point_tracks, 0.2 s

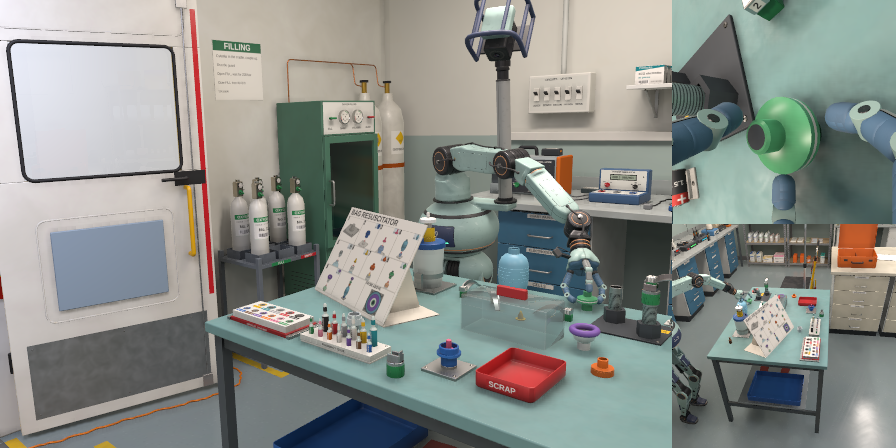R 720 205 1687, -14 80 -59, 16 61 78, 63, tips 0 -39 147, 34 20 147, -34 20 147. Base. Camera 1342, -3 -98 -18
0: (581.1, 259.4, 1.758)
1: (588.2, 286.7, 1.654)
2: (583.3, 301.4, 1.719)
3: (0.000, -0.039, 0.147)
4: (0.034, 0.020, 0.147)
5: (-0.034, 0.020, 0.147)
base: (0.000, 0.000, 0.000)

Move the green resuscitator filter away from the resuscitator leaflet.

0: (581.1, 259.5, 1.758)
1: (587.9, 287.7, 1.659)
2: (583.6, 300.5, 1.715)
3: (0.000, -0.034, 0.147)
4: (0.029, 0.017, 0.147)
5: (-0.029, 0.017, 0.147)
